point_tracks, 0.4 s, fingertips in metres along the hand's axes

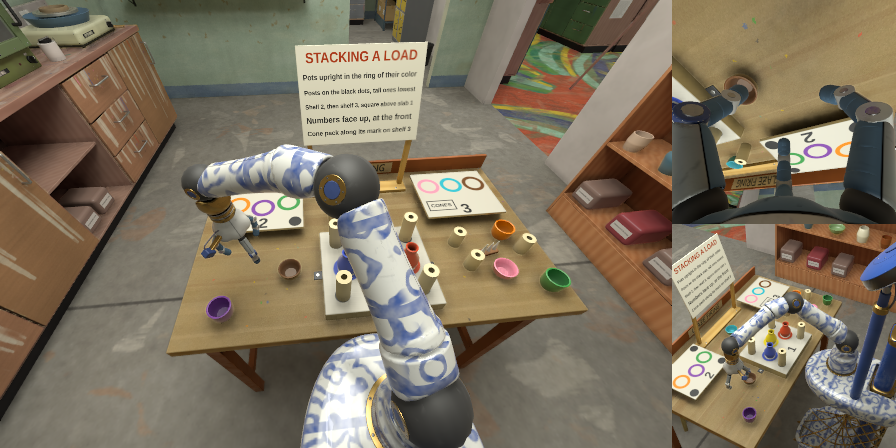R -250 65 732, 9 60 80, -66 -57 49, 88, tips 0 -53 147, 45 26 146, -45 26 146. Base. Head -6 49. Camera 738, 0 -66 -75
0: (227.8, 220.4, 0.637)
1: (255.4, 258.6, 0.706)
2: (236.3, 235.0, 0.759)
3 thumb: (0.000, -0.053, 0.147)
4 index: (0.045, 0.026, 0.146)
5 middle: (-0.045, 0.026, 0.146)
base: (0.000, 0.000, 0.000)
head: (-0.100, 0.849)

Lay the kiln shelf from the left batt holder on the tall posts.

0: (247.1, 242.4, 0.716)
1: (288.3, 245.0, 0.804)
2: (260.0, 242.2, 0.848)
